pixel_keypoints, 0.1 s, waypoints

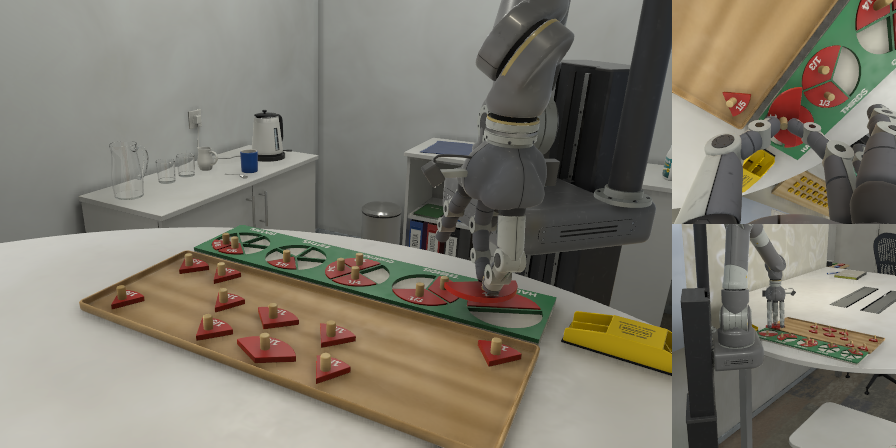R 199 62 735, -3 91 41, -10 -41 91, 8, tips 0 -17 176, 30 112 167, 0 14 178, -30 111 167. Base. Camera 393, 1 -94 -35

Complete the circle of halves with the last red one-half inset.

R687455498675589503673577493t500503499i500500500m500495498r500500500 B500500500
